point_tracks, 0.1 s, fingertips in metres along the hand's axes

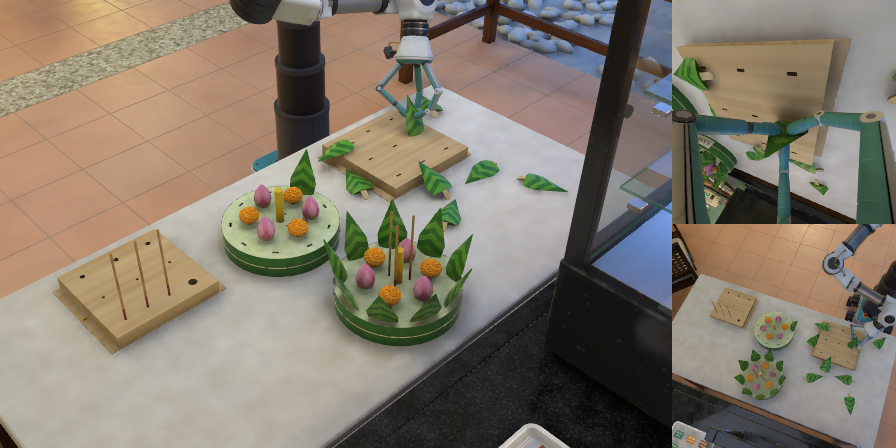R 171 -218 1907, -3 99 14, 98 0 22, 12, tips 0 -12 166, 10 5 166, -12 7 167. Base. Camera 1056, -1 -78 -62
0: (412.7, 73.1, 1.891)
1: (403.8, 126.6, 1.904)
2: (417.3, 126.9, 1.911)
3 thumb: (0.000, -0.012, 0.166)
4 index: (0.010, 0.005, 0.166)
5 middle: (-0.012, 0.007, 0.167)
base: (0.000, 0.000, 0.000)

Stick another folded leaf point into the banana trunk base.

0: (413.0, 65.3, 1.879)
1: (406.7, 119.3, 1.894)
2: (415.2, 119.5, 1.898)
3 thumb: (0.000, -0.009, 0.164)
4 index: (0.006, 0.004, 0.164)
5 middle: (-0.005, 0.003, 0.164)
